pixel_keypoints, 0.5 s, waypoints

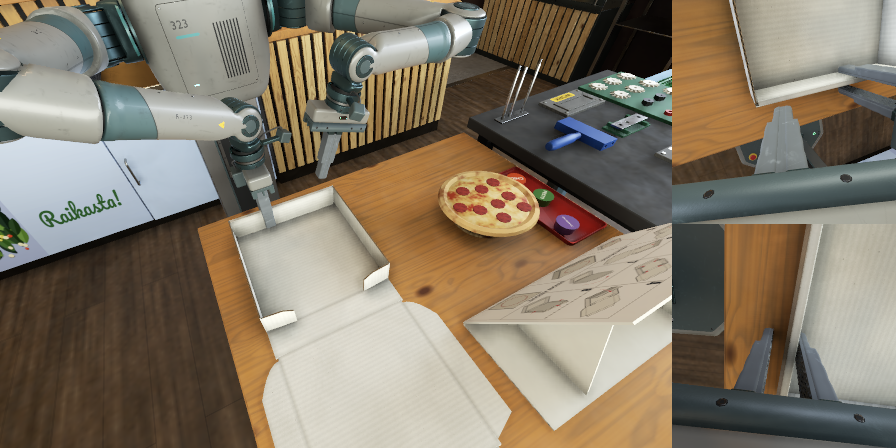R -168 -16 792, 6 69 72, 43 63 -64, 28. L -34 -125 771, -26 72 65, -87 12 -47, 0. Base. Camera 571, -6 -69 -72

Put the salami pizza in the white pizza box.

R414403449423454463431479446 L517346492498418482511414500 B500500500
